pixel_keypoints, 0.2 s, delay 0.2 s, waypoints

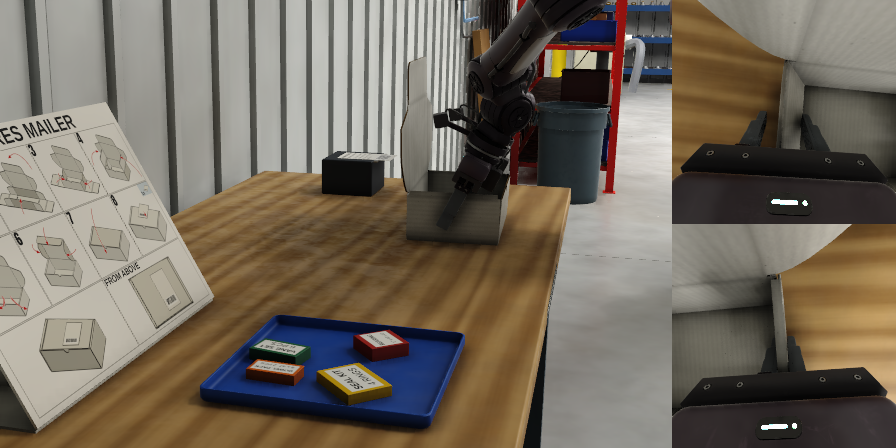R 242 -45 1804, -42 85 31, 24 -23 95, 10. L 188 -11 1579, -43 85 32, 23 -24 94, 49. Base. Camera 400, 0 -97 -23

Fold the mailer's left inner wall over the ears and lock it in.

R653387501622469503624466500 L642402500609491488607497512 B500499500
